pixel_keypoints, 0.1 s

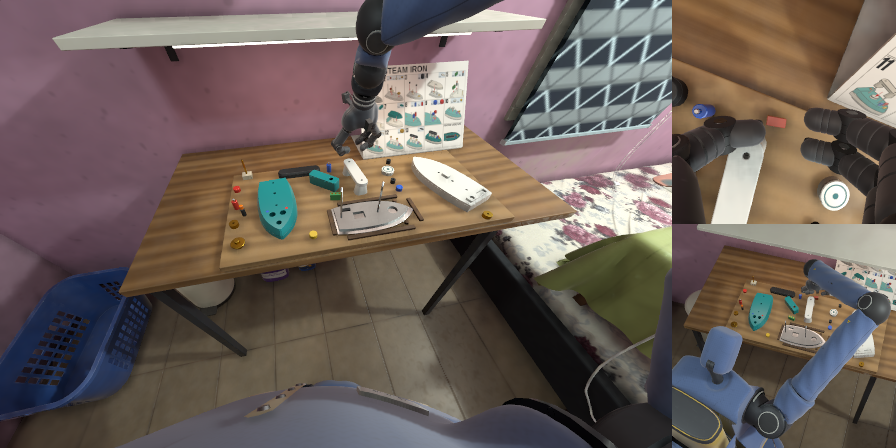R 58 -253 755, -7 38 92, 86 -44 25, 32, tips 0 -28 159, 15 27 160, -15 27 160. Base. Head 3 48. Camera 480, 0 -67 -75

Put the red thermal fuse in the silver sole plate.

R521348516511392516521386512t500500500i500499500m500499500 B500500500
